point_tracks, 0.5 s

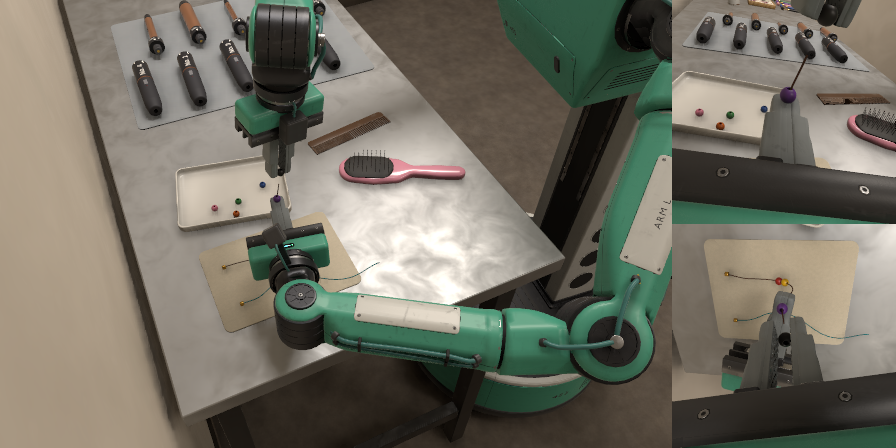R -84 -85 856, -10 66 75, 82 -37 43, 11. L -89 -27 912, -22 -70 68, 97 -20 11, 0. Base. Camera 789, -3 -65 -76
0: (279.3, 96.6, 0.767)
1: (267.6, 167.9, 0.849)
2: (286.3, 160.8, 0.863)
10: (290.2, 263.3, 0.831)
11: (283.5, 203.9, 0.913)
12: (270.7, 206.4, 0.911)
base: (0.000, 0.000, 0.000)

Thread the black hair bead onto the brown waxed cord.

0: (278.4, 103.7, 0.775)
1: (267.7, 173.3, 0.858)
2: (284.5, 166.9, 0.870)
10: (290.1, 263.5, 0.830)
11: (283.6, 204.1, 0.913)
12: (270.6, 206.6, 0.911)
